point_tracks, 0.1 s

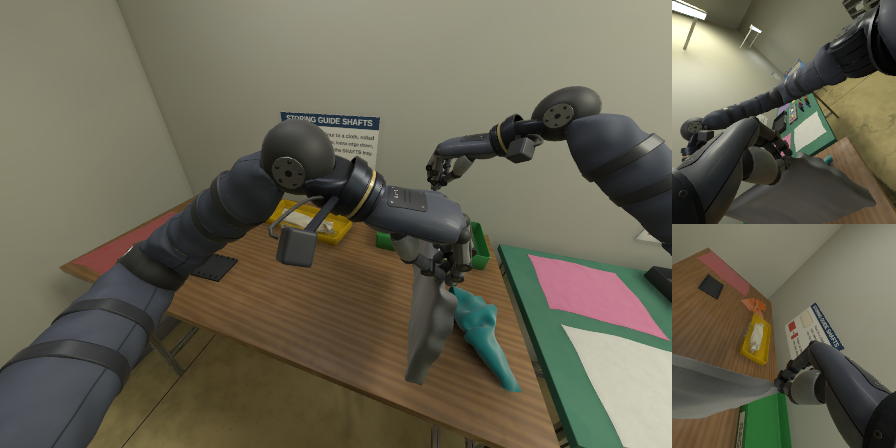R 233 -90 514, -8 62 78, -75 -56 37, 0, tips 11 46 124, 20 49 125, 8 54 127, -12 47 122, -28 49 109. L 131 64 286, 40 71 57, -90 18 40, 0, tips 14 -47 121, 21 -59 126, 3 -53 125, -13 -49 122, -28 -52 110. Base. Head 0 34. Camera 1386, 0 -83 -56
0: (464.3, 135.2, 0.420)
1: (440.5, 185.8, 0.510)
2: (432.6, 181.5, 0.517)
3: (0.011, 0.046, 0.124)
4: (0.020, 0.049, 0.125)
5: (0.008, 0.054, 0.127)
6: (-0.012, 0.047, 0.122)
7: (-0.028, 0.049, 0.109)
10: (420.8, 200.9, 0.217)
11: (429.6, 274.2, 0.290)
12: (446.6, 272.8, 0.281)
13: (0.014, -0.047, 0.121)
14: (0.021, -0.059, 0.126)
15: (0.003, -0.053, 0.125)
16: (-0.013, -0.049, 0.122)
17: (-0.028, -0.052, 0.110)
base: (0.000, 0.000, 0.000)
head: (-0.001, 0.594)

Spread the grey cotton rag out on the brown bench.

0: (464.7, 135.2, 0.420)
1: (440.9, 185.8, 0.510)
2: (432.9, 181.5, 0.518)
3: (0.019, 0.077, 0.107)
4: (0.019, 0.032, 0.117)
5: (0.005, 0.040, 0.120)
7: (-0.028, 0.050, 0.109)
10: (420.7, 200.8, 0.216)
11: (429.5, 274.3, 0.289)
12: (446.5, 272.9, 0.281)
13: (0.019, -0.069, 0.109)
14: (0.020, -0.040, 0.119)
15: (0.005, -0.045, 0.121)
17: (-0.027, -0.052, 0.110)
head: (-0.001, 0.596)
